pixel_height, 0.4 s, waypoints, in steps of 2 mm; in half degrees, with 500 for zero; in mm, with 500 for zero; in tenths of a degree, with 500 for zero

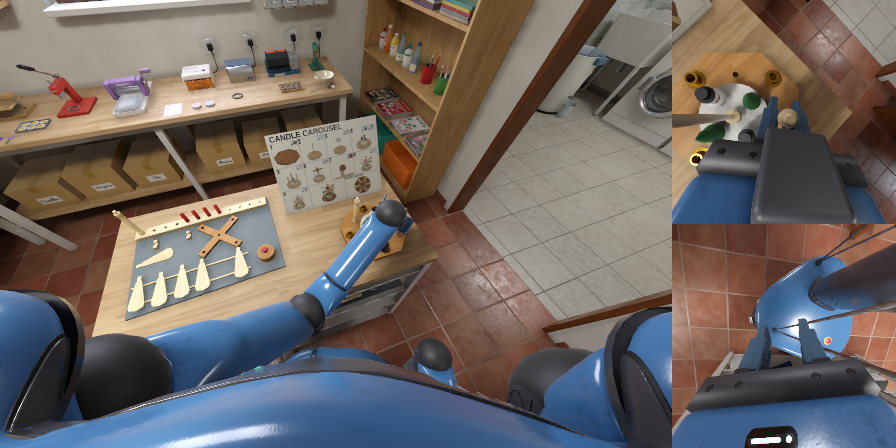R 217 801 -25, -2 94 -34, -80 -22 -56, 40. L 216 628 448, 36 82 46, 80 -1 -60, 19. Base. Camera 1498, 0 82 58, 100 0 0

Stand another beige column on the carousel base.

L398223434500500500515 B500500500
